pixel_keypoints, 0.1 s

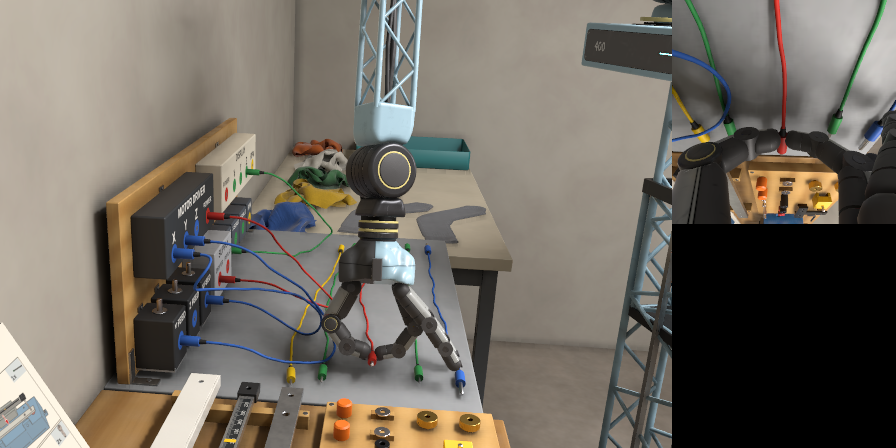R 55 199 1041, -4 100 2, 100 4 -5, 4, tips 0 -16 157, 30 119 162, 0 11 160, -30 116 164. Base. Camera 529, 4 -95 -30

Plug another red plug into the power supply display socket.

R539569498530689498543690498t500515491i500492506m500474483r500492505
